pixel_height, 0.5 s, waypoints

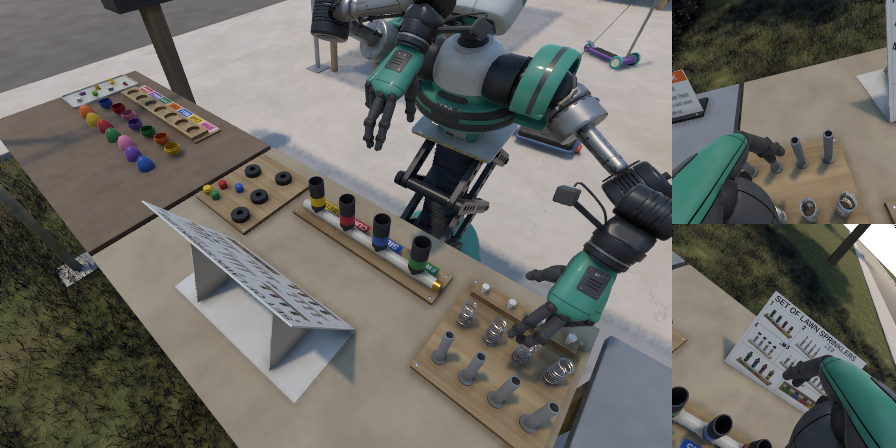R 98 355 571, 0 100 0, -67 0 -74, 96, tips 15 -12 123, 24 105 124, 6 106 125, -10 40 66, -21 39 60. L 307 528 290, -23 93 29, 46 -16 87, 96, tips 15 12 123, 23 -106 124, 6 -106 125, -10 -40 66, -22 -39 60. Base. Camera 699, -3 73 68, 100 3 0

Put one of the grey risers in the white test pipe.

R392128344t500500500i500500500m499500500r500500501l500500500 L470306188479503483500t500500500i499500500m499500500r500500501l500500500 B500500500
